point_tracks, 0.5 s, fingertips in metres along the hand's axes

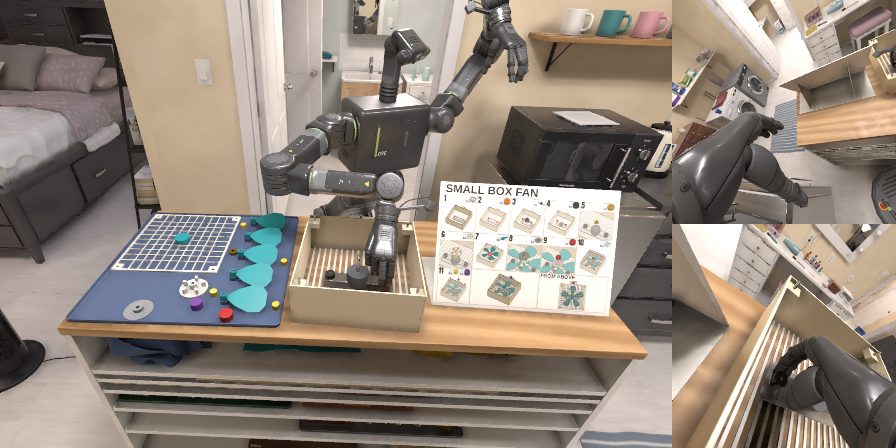R 125 132 912, -3 84 54, -18 53 -83, 19, tips 16 30 124, 24 63 126, 7 64 125, -10 42 58, -22 41 53. L 494 -455 1088, -3 84 55, -39 -51 76, 96, tips 15 12 123, 21 -106 124, 4 -106 125, -13 -107 122, -28 -104 102. Base. Camera 640, 3 -84 -55
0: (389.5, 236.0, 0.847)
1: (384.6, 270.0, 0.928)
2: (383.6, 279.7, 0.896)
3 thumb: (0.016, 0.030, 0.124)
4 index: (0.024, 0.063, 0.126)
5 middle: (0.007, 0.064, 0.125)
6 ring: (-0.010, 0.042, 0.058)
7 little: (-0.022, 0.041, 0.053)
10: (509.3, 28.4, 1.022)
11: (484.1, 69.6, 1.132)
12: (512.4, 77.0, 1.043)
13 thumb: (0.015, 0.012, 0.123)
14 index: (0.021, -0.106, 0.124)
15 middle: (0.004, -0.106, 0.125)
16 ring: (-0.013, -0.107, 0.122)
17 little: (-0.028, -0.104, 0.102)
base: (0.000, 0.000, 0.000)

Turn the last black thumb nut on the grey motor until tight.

0: (389.6, 236.0, 0.847)
1: (384.8, 268.7, 0.932)
2: (383.5, 281.0, 0.892)
3 thumb: (0.016, 0.026, 0.124)
4 index: (0.024, 0.068, 0.126)
5 middle: (0.007, 0.069, 0.125)
7 little: (-0.021, 0.041, 0.054)
10: (509.4, 28.4, 1.022)
11: (484.2, 69.7, 1.132)
12: (512.5, 77.1, 1.043)
